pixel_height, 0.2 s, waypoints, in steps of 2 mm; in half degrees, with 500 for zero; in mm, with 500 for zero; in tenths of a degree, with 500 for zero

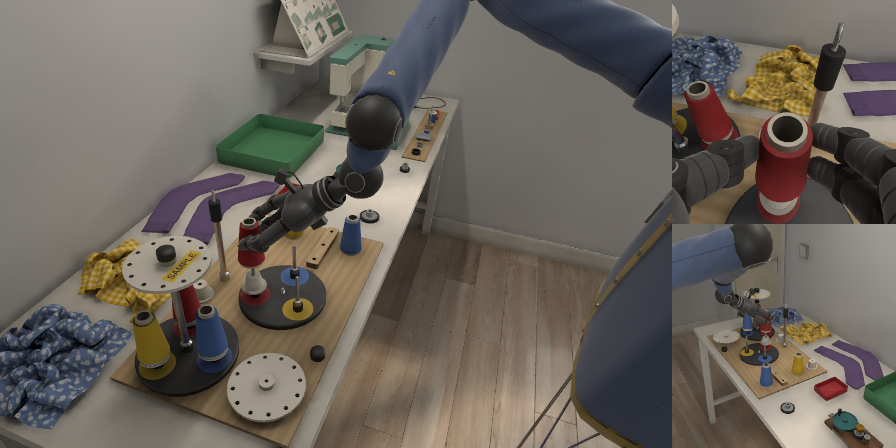R -145 563 741, -77 62 16, 20 0 98, 36, tips 0 -30 176, 15 28 177, -15 30 178. Base. Camera 1503, 2 58 81, 100 -4 0

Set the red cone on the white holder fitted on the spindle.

R252240461500500499485t500509497i500495499m500491498 B500500500
